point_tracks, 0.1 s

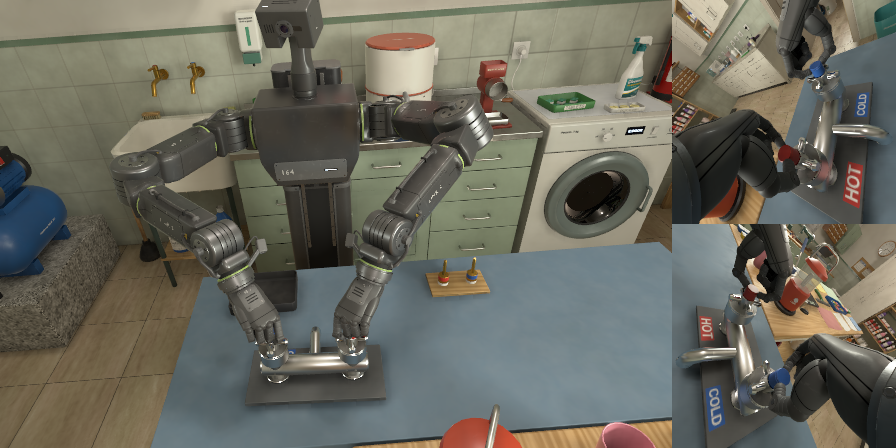R -123 210 770, 6 82 58, 66 40 -64, 8, tips 14 24 91, 15 52 92, 5 37 56, -8 34 50, -18 33 45. L 29 201 766, 6 82 57, 63 -47 61, 8, tips 14 -24 91, 15 -52 92, 5 -37 55, -8 -33 50, -18 -33 45. Base. Camera 735, -6 -82 -57
0: (257.7, 289.4, 0.701)
1: (264.3, 332.0, 0.779)
2: (272.6, 340.6, 0.761)
3: (0.014, 0.024, 0.091)
4: (0.015, 0.052, 0.092)
5: (0.005, 0.037, 0.056)
6: (-0.008, 0.034, 0.050)
7: (-0.018, 0.033, 0.045)
10: (348.3, 283.9, 0.698)
11: (355.4, 327.0, 0.775)
12: (346.3, 336.6, 0.758)
13: (0.014, -0.024, 0.091)
14: (0.015, -0.052, 0.092)
15: (0.005, -0.037, 0.055)
16: (-0.008, -0.033, 0.050)
17: (-0.018, -0.033, 0.045)
base: (0.000, 0.000, 0.000)

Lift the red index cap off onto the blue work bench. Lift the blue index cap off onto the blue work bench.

0: (257.5, 288.6, 0.700)
1: (265.2, 332.7, 0.775)
2: (271.2, 338.9, 0.762)
3: (0.015, 0.037, 0.085)
4: (0.017, 0.039, 0.084)
5: (0.005, 0.037, 0.055)
6: (-0.008, 0.034, 0.049)
7: (-0.018, 0.034, 0.044)
10: (348.3, 281.6, 0.695)
11: (354.1, 326.6, 0.769)
12: (347.5, 333.4, 0.757)
13: (0.015, -0.036, 0.085)
14: (0.017, -0.039, 0.084)
15: (0.005, -0.037, 0.054)
16: (-0.008, -0.034, 0.048)
